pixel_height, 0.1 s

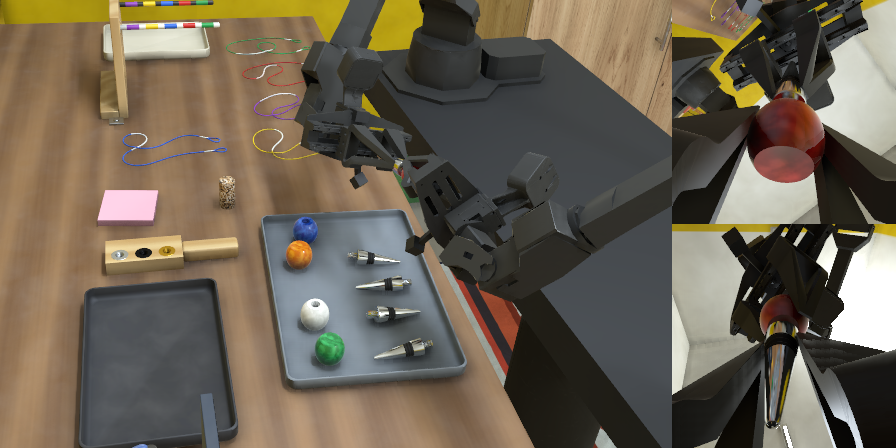R 103 512 856, 48 -22 -85, 86 29 41, 18. L 126 507 824, -33 2 94, -51 -84 -16, 31. Camera 694, 4 58 81, 100 -6 0

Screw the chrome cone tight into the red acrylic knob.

R393160181523491459496 L417174182482502544496
